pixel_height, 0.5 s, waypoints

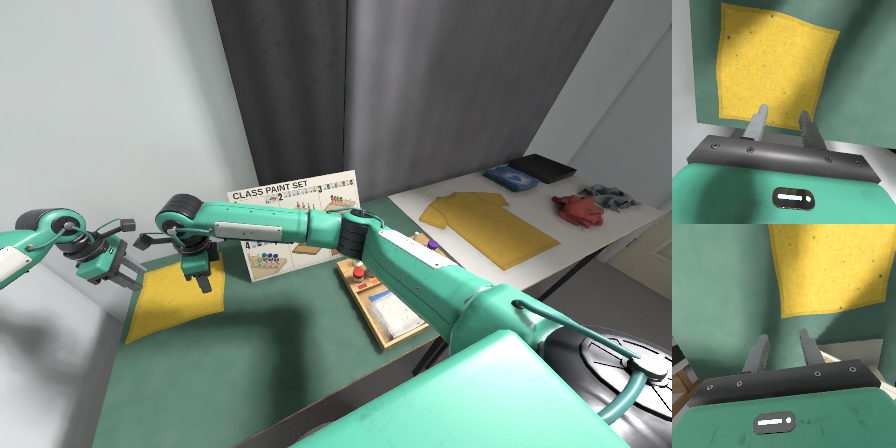R -335 496 340, -12 99 -5, -39 0 92, 45. L -528 506 353, 19 98 9, 39 1 -92, 46. Base. Camera 643, 0 66 75, 100 0 0

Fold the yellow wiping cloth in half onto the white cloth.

R202258111501500500500 L124280110499500500500 B500500500
